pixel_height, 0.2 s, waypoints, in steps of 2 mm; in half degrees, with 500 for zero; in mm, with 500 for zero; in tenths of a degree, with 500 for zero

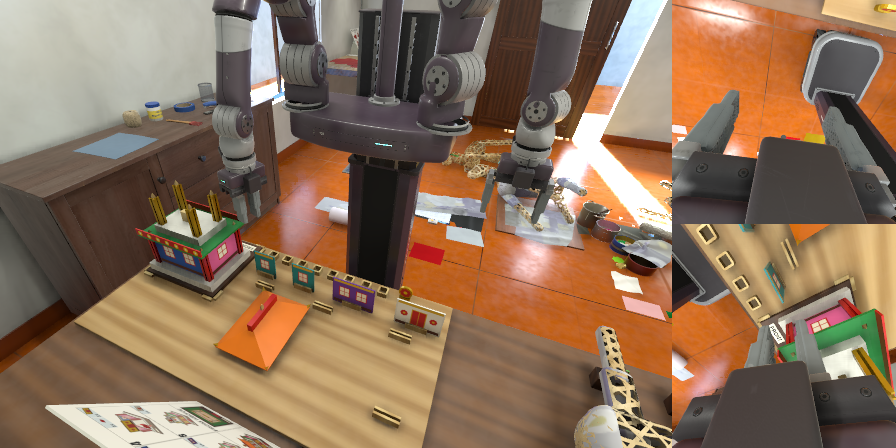R -205 446 670, 0 100 0, -66 0 -75, 26. L 388 401 623, 0 100 -1, -91 1 41, 94. Base. Camera 1384, 1 58 82, 100 -1 0

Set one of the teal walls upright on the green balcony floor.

R260243427500466499500 L508210492501500500500 B500500500
